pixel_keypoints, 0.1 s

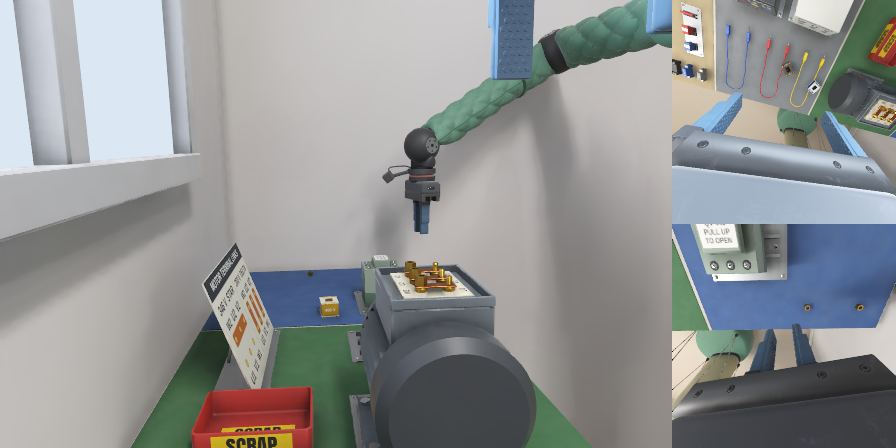R 217 11 1261, 2 99 16, -25 -15 96, 24. L 103 -82 213, 3 99 16, -11 -16 98, 110. Base. Camera 389, -3 -99 -16

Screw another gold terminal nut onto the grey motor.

R584460533588529534580525533 L751046500668254500856148501 B500500500
